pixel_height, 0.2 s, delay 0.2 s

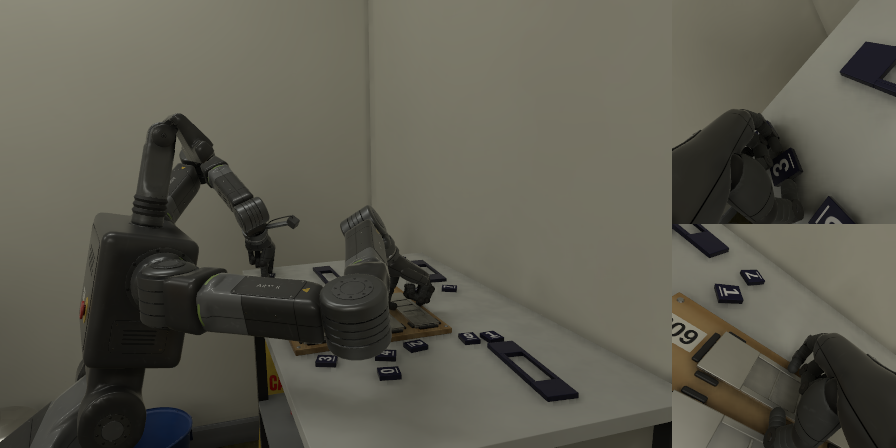R 139 390 1052, -2 100 9, 96 0 28, 28, tips 16 18 108, 16 77 108, 6 45 62, -11 43 56, -22 42 51. L -197 403 1364, 0 100 0, -2 0 -100, 21, tips 16 -22 107, 17 -72 108, 6 -44 74, -10 -40 66, -22 -39 59. Base. Camera 404, -1 19 98, 100 3 0

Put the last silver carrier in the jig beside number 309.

R406308015500500500505t499496501i499503501m500500500r500500500l501500501 L267277001500500500492t501496500i501509500m500500499r500500500l500500500 B500500500
